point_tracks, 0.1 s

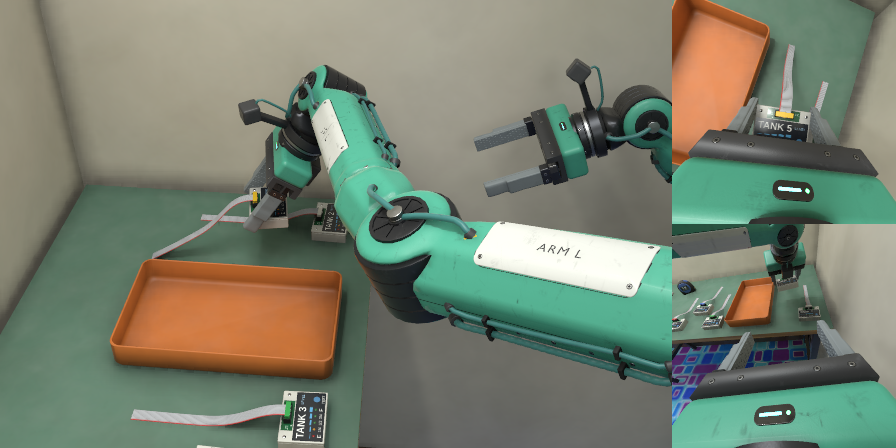R 210 -82 1062, -93 28 25, 0 -65 76, 94. L -121 -28 1130, -56 66 50, -8 -64 76, 74. Camera 788, 1 -78 -63
0: (575.5, 136.3, 1.033)
1: (494.0, 188.7, 1.019)
2: (481.9, 139.5, 1.105)
10: (296.1, 145.3, 1.070)
11: (252.3, 184.6, 1.166)
12: (252.3, 224.5, 1.094)

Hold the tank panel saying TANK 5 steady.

0: (566.7, 125.9, 1.005)
1: (484.6, 184.2, 0.997)
2: (471.0, 128.6, 1.077)
10: (308.6, 121.0, 1.032)
11: (268.5, 164.7, 1.131)
12: (269.2, 202.6, 1.070)
